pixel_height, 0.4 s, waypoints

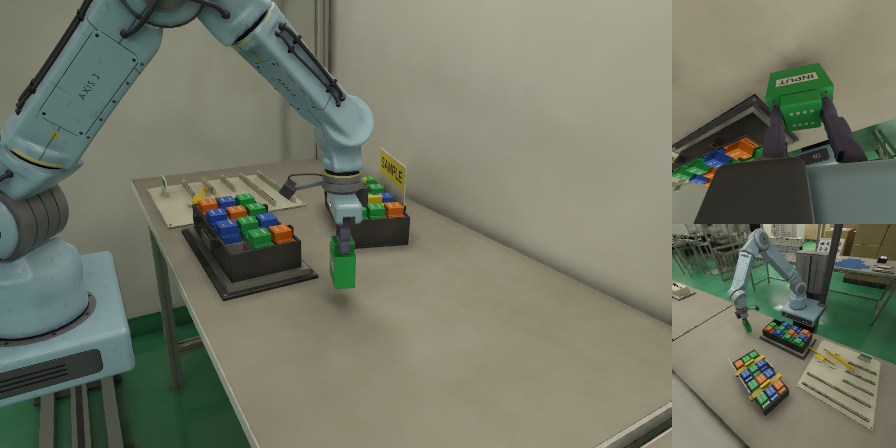R 13 331 759, 0 100 0, 14 0 -99, 35. Base. Camera 441, 0 38 93, 100 -1 0

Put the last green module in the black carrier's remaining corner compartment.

R323193185500500500492 B500500500
